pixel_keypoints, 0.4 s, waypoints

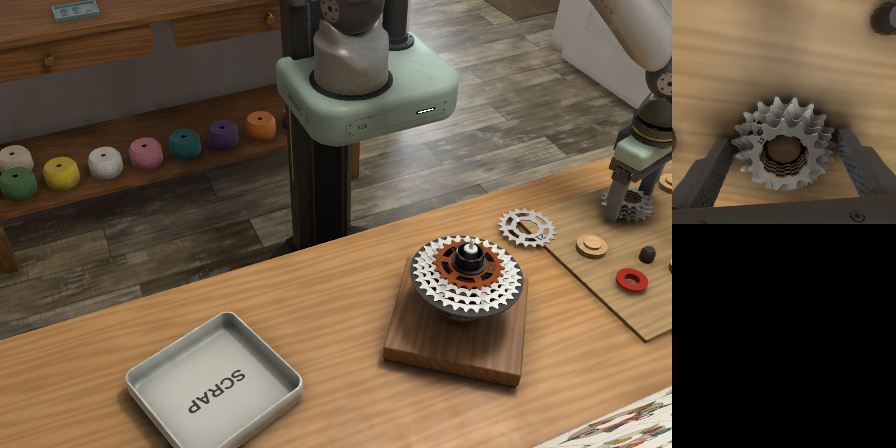R 462 -38 1074, 0 75 66, -79 41 -46, 83. Base. Camera 711, 0 -75 -66

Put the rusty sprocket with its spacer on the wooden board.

R816356491812434491773472491
